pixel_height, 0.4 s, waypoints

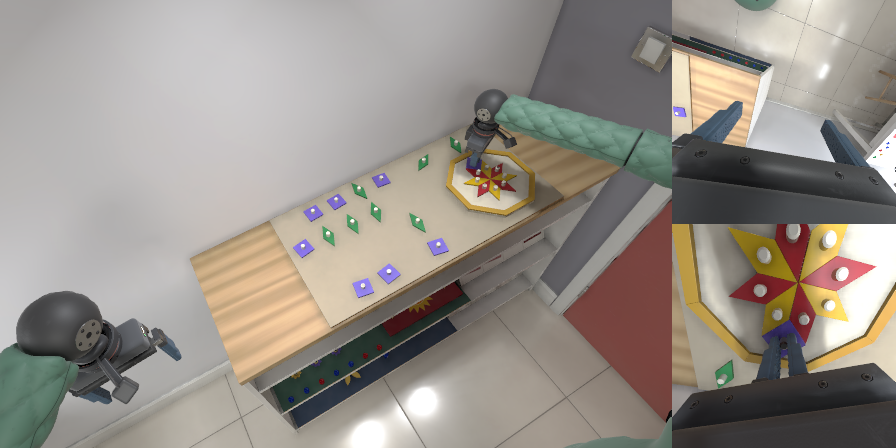R 354 949 884, -1 100 1, -58 1 -81, 11. L -375 666 186, 0 100 0, -83 0 -55, 110. Base. Camera 990, -6 82 57, 100 8 0

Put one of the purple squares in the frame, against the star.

R474160037499500499489 L139373324 B500500500
